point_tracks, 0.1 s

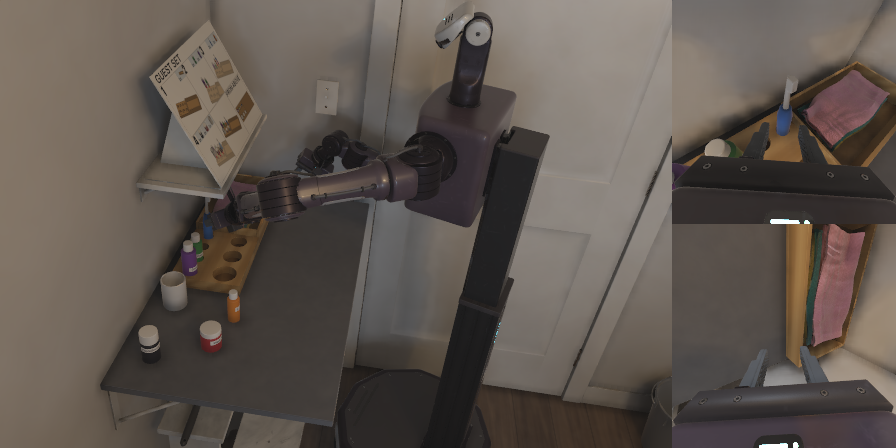R -119 -132 1995, -57 53 62, -81 -50 -31, 45. L -347 -11 1792, -58 14 80, 74 -34 59, 41. Base. Camera 1160, 7 -82 -57
0: (318.5, 159.6, 1.920)
1: (306.1, 187.1, 2.006)
2: (289.5, 176.6, 1.985)
10: (233.3, 212.9, 1.695)
11: (223.7, 215.5, 1.810)
12: (205.6, 222.6, 1.774)
base: (0.000, 0.000, 0.000)

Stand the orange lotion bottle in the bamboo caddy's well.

0: (318.5, 159.6, 1.921)
1: (306.1, 187.1, 2.006)
2: (289.4, 176.6, 1.986)
10: (235.5, 212.9, 1.693)
11: (225.1, 215.7, 1.806)
12: (207.3, 223.0, 1.770)
